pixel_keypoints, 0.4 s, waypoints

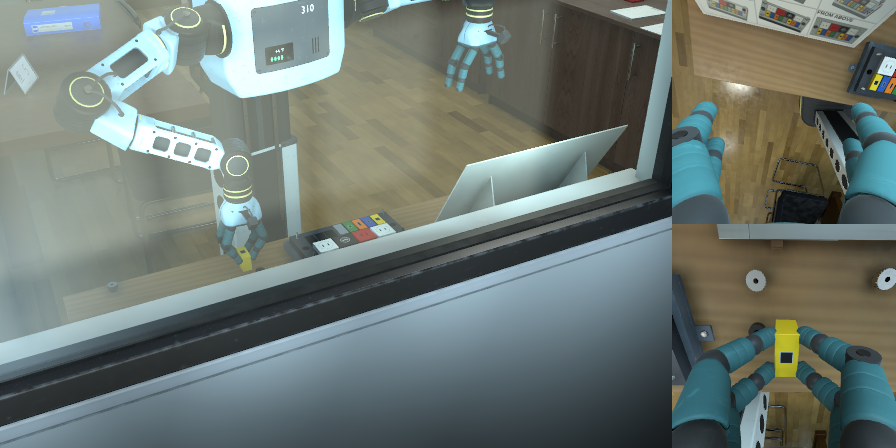R -197 60 1666, 2 86 51, -90 24 -37, 14, tips 18 -12 130, 19 18 131, -19 16 131, -19 -14 130. L 320 -338 1798, 3 86 51, -81 32 -49, 112, tips 19 66 131, 19 -66 131, -19 -66 131, -19 66 131. Base. Camera 966, -3 -86 -51

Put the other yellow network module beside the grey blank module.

R470425543476495540468498543t500531480i500454464m500455464r500542467 L640204501616290500657271500 B500500500
